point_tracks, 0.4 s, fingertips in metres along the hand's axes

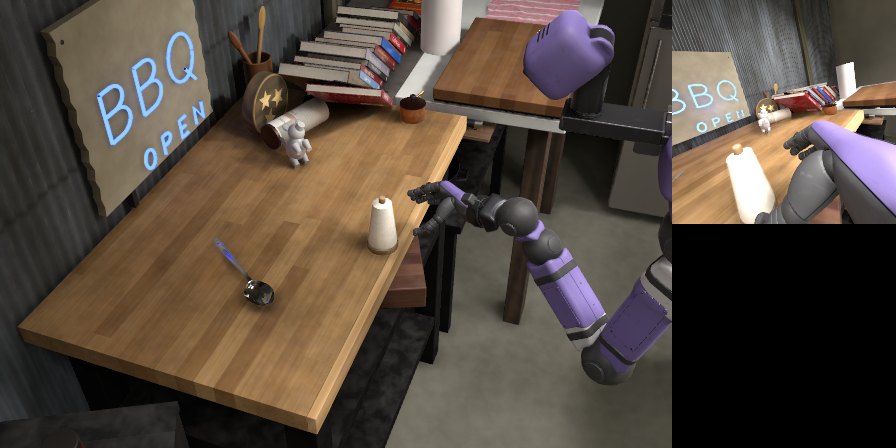R 170 -26 1559, -80 41 43, -4 -77 64, 87, tips 15 -3 122, 21 98 121, 4 99 123, -13 100 120, -28 97 101. Base. Camera 1982, -5 -78 -63
0: (465.0, 186.8, 1.507)
1: (418.0, 230.5, 1.525)
2: (412.4, 192.2, 1.593)
3 thumb: (0.015, -0.003, 0.122)
4 index: (0.021, 0.098, 0.121)
5 middle: (0.004, 0.099, 0.123)
6 ring: (-0.013, 0.100, 0.120)
7 little: (-0.028, 0.097, 0.101)
base: (0.000, 0.000, 0.000)

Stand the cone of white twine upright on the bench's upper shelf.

0: (461.0, 187.4, 1.509)
1: (414.1, 231.0, 1.528)
2: (408.7, 192.8, 1.596)
3 thumb: (0.015, -0.004, 0.121)
4 index: (0.021, 0.099, 0.121)
6 ring: (-0.013, 0.100, 0.119)
